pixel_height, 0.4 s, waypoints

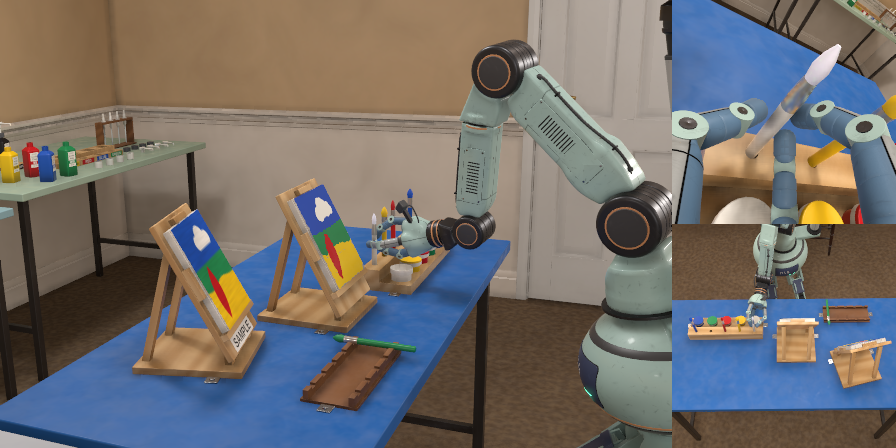R 89 503 1767, -79 26 56, 57 0 82, 18, tips 0 -23 147, 13 7 145, -12 7 145. Base. Camera 608, 0 25 97, 100 1 0

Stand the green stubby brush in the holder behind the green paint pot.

R376241105500500500506t500502500i504503501m494502501 B500500500
